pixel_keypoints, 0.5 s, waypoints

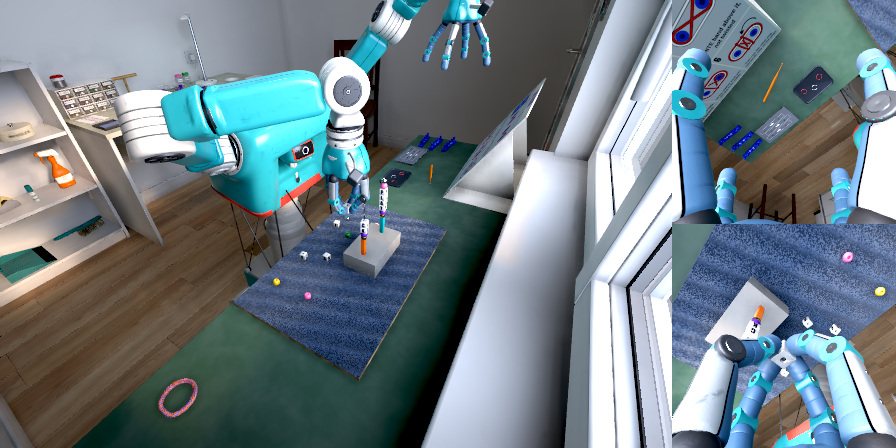R 21 -34 585, 5 79 61, -80 -33 50, 9, tips 0 -12 123, 12 0 123, 0 11 123, -11 0 123. L 289 -400 753, 5 80 60, -57 52 -64, 126, tips 0 73 123, 73 0 123, 0 -73 123, -73 0 123. Base. Camera 514, -5 -80 -60

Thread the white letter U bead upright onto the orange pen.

R527350504531444510522442497t500507496i489500494m500489494r511500494 L627162500 B500500500
